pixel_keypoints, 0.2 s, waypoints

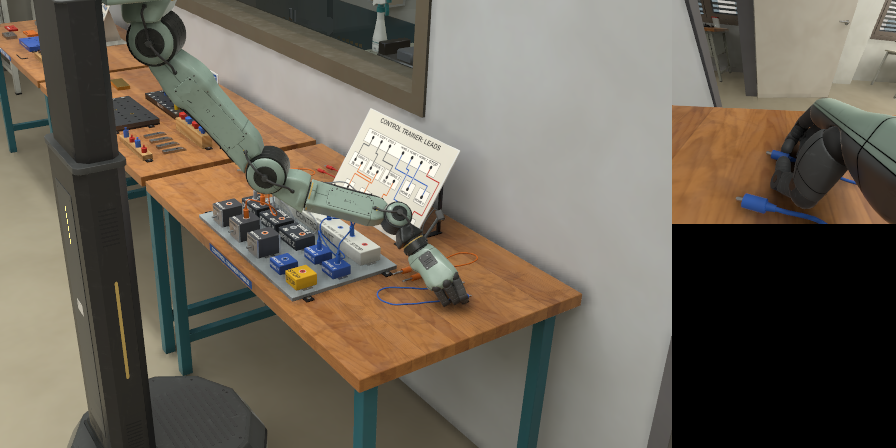R 313 190 2068, 51 75 42, 23 35 -91, 0, tips 23 41 128, 25 67 130, 8 52 82, -13 48 73. Base. Camera 1078, 1 -90 -44

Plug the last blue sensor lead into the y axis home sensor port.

R602561500622610500625616500t500506498i501495497m500501498r500501498 B500500500
